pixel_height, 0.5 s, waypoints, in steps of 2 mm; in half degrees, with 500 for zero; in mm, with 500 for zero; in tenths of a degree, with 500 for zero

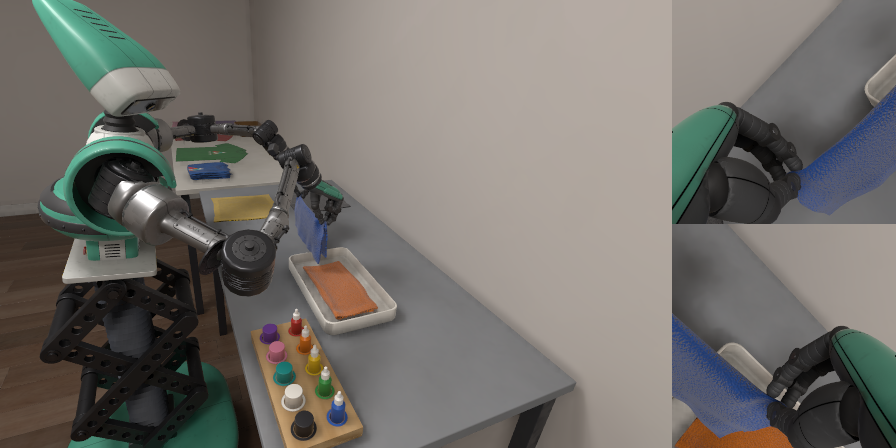R -13 441 959, -1 100 -1, 82 1 58, 1, tips 16 42 123, 24 59 125, 6 57 125, -10 43 56, -22 42 51. L -99 440 1156, 0 100 0, -98 0 -19, 0, tips 18 -45 122, 25 -59 125, 7 -55 124, -10 -43 56, -22 -42 51. Base. Camera 1446, 2 43 90, 100 -5 0

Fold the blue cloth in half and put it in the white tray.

R349230502501500499499t502522490i497486495m500487494r500500500l501499501 L319200503499499499500t501481491i496515494m499511494r499500500l500500500 B500500500
